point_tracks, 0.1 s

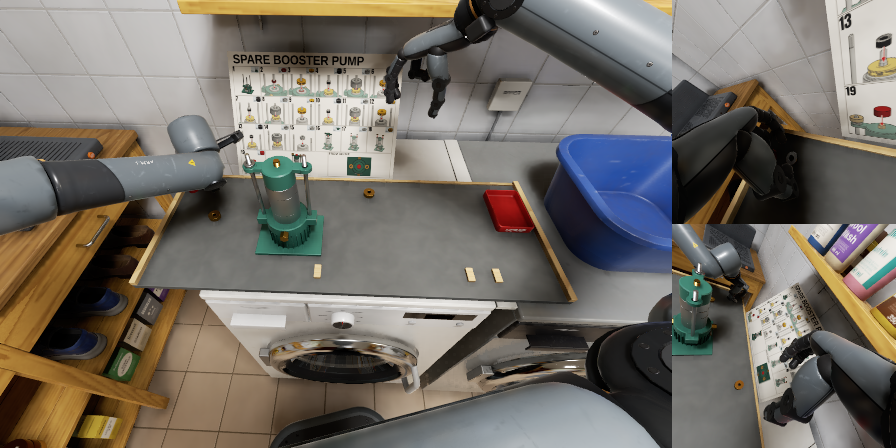R 139 -223 521, 1 62 78, -74 -53 43, 67, tips 16 5 124, 27 88 125, 6 89 125, -13 41 67. L -333 -105 744, 0 62 78, 73 53 -43, 18, tips 18 -22 108, 26 -70 109, 6 -44 75, -13 -40 67. Base. Head -12 52. Camera 546, 0 -62 -78
0: (428.1, 22.8, 0.427)
1: (433.1, 108.7, 0.503)
2: (392.0, 92.1, 0.540)
3: (0.016, 0.005, 0.124)
4: (0.027, 0.088, 0.125)
5: (0.006, 0.089, 0.125)
6: (-0.013, 0.041, 0.067)
10: (187.8, 143.5, 0.650)
11: (210.5, 185.9, 0.735)
12: (202.5, 178.9, 0.752)
13: (0.018, -0.022, 0.108)
14: (0.026, -0.070, 0.109)
15: (0.006, -0.044, 0.075)
16: (-0.013, -0.040, 0.067)
base: (0.000, 0.000, 0.000)
head: (-0.210, 0.900)

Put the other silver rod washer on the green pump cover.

0: (427.9, 22.9, 0.427)
1: (433.1, 108.8, 0.503)
2: (391.8, 92.1, 0.540)
3: (0.017, 0.004, 0.124)
4: (0.028, 0.089, 0.125)
6: (-0.013, 0.040, 0.066)
10: (188.7, 145.8, 0.654)
11: (211.2, 187.8, 0.739)
12: (203.2, 180.7, 0.756)
15: (0.006, -0.044, 0.074)
